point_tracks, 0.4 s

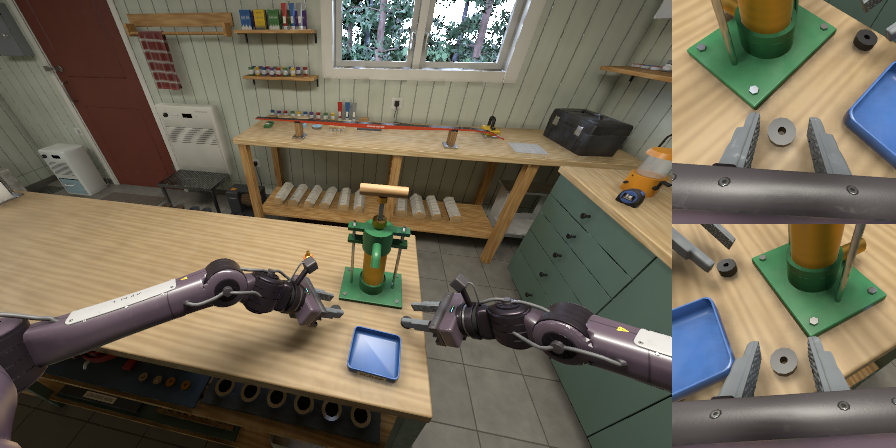R 183 217 610, -64 19 75, 60 -48 63, 44. L -7 204 640, 66 34 67, 45 54 -72, 44. Base. Camera 589, 0 -80 -60
0: (462.3, 318.2, 0.520)
1: (406.0, 323.3, 0.590)
2: (416.9, 304.4, 0.630)
10: (295.6, 297.1, 0.560)
11: (337.9, 314.2, 0.617)
12: (326.7, 294.6, 0.663)
base: (0.000, 0.000, 0.000)

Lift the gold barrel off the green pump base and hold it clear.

0: (469.3, 298.7, 0.539)
1: (406.7, 306.4, 0.576)
2: (419.4, 275.9, 0.647)
10: (306.4, 302.5, 0.519)
11: (356.0, 314.7, 0.580)
12: (327.6, 286.5, 0.644)
